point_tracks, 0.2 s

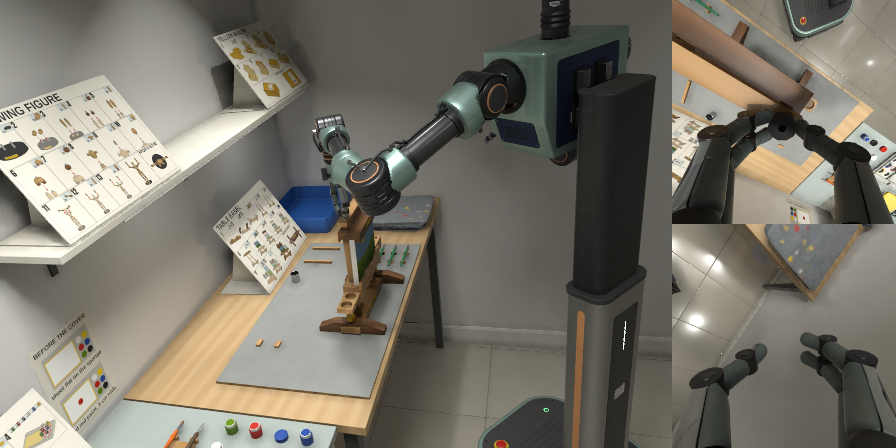R 527 -321 1982, 0 63 78, -45 -69 56, 36, tips 0 -27 146, 12 26 146, -12 26 146. L 21 -37 1529, 15 89 43, 21 39 -90, 21, tips 0 19 145, 12 -19 146, -12 -19 146. Base. Camera 992, -15 -89 -42
0: (489.0, 107.0, 1.889)
1: (486.5, 138.3, 1.966)
2: (477.1, 128.9, 1.998)
3: (0.000, -0.027, 0.146)
4: (0.012, 0.026, 0.146)
5: (-0.012, 0.026, 0.146)
10: (335.9, 169.3, 1.477)
11: (344.2, 212.5, 1.510)
12: (340.8, 207.0, 1.547)
13: (0.000, 0.019, 0.145)
14: (0.012, -0.019, 0.146)
15: (-0.012, -0.019, 0.146)
base: (0.000, 0.000, 0.000)

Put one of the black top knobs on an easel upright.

0: (489.0, 107.0, 1.889)
1: (486.6, 138.3, 1.966)
2: (477.1, 128.8, 1.998)
10: (336.1, 171.2, 1.479)
11: (343.8, 213.3, 1.519)
12: (341.6, 209.7, 1.542)
13: (0.000, 0.004, 0.139)
14: (0.012, -0.007, 0.142)
15: (-0.012, -0.007, 0.142)
